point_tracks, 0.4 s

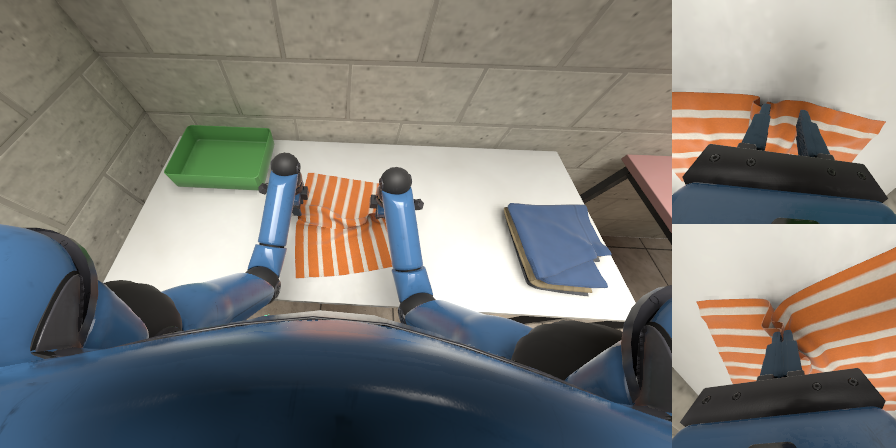R 149 -36 796, 1 30 95, -7 95 -30, 3. L -135 -60 841, 1 43 90, 7 -90 43, 38. Base. Head 5 62. Camera 764, 0 -47 -88
0: (386.0, 198.2, 0.681)
1: (379.1, 209.4, 0.799)
2: (379.0, 215.6, 0.792)
10: (291.4, 187.2, 0.732)
11: (298.4, 199.2, 0.853)
12: (296.1, 213.3, 0.828)
base: (0.000, 0.000, 0.000)
head: (0.086, 1.081)

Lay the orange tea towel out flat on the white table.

0: (386.0, 197.7, 0.682)
1: (379.1, 209.2, 0.800)
2: (379.0, 215.8, 0.792)
10: (295.7, 171.9, 0.752)
11: (302.1, 183.2, 0.872)
12: (301.3, 190.8, 0.865)
